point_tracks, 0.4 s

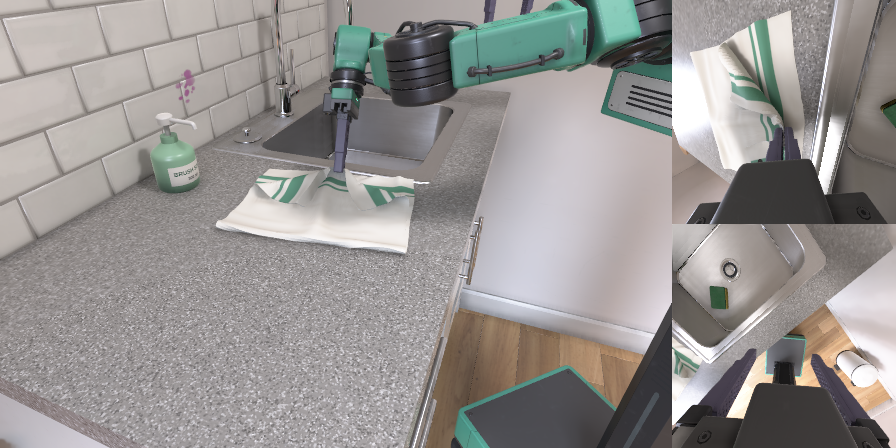R 353 -416 904, 2 85 53, 93 -22 31, 80. L 7 -110 831, -10 99 5, 22 -3 98, 2. Camera 1284, -2 -85 -53
0: (516.5, -44.9, 0.840)
1: (485.1, 24.7, 0.888)
2: (523.9, 21.2, 0.919)
10: (344.8, 102.2, 0.825)
11: (339.7, 166.0, 0.841)
12: (337.2, 164.9, 0.820)

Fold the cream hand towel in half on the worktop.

0: (516.6, -44.8, 0.840)
1: (485.1, 24.7, 0.888)
2: (523.9, 21.2, 0.919)
10: (345.2, 96.9, 0.819)
11: (341.6, 162.3, 0.854)
12: (335.1, 158.7, 0.796)
